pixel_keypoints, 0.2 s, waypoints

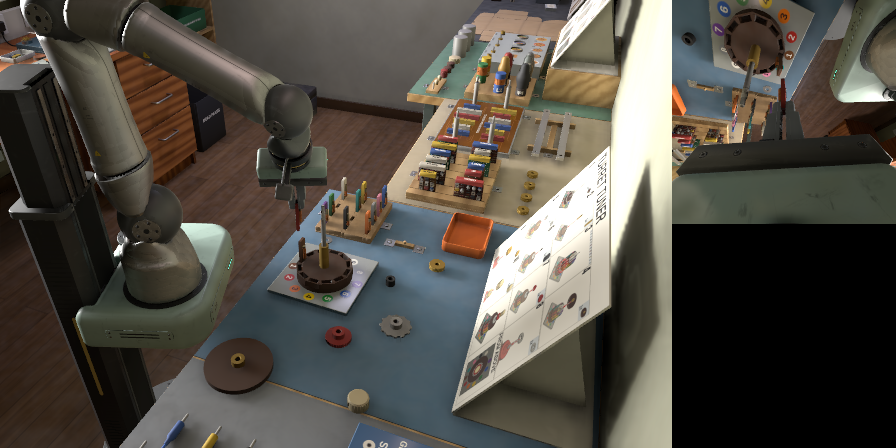R -70 -41 1009, 1 54 84, -100 2 -1, 5. Base. Camera 703, -1 -82 -57

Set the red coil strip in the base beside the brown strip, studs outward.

R458438503466499502455499501 B500500500
